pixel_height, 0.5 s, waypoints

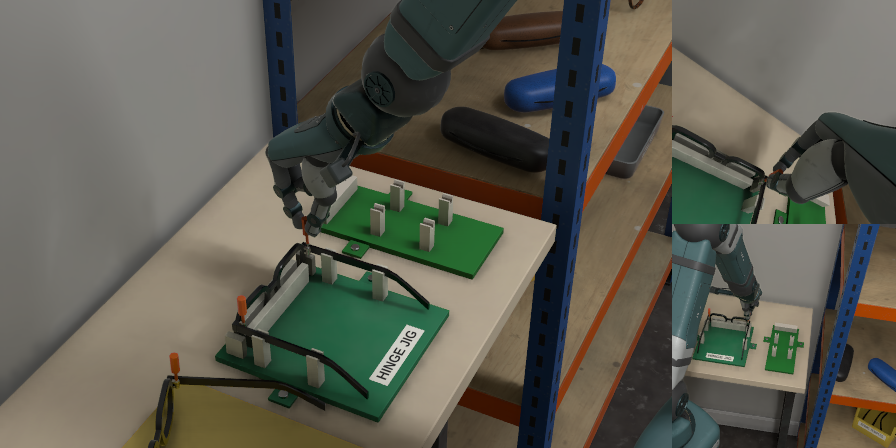R -50 694 892, 0 100 0, -75 0 66, 0, tips 16 39 124, 16 56 126, 6 45 63. Camera 775, -2 62 79, 100 3 0

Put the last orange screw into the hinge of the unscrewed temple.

R306222079500500500500t501513495i502486495m500500501
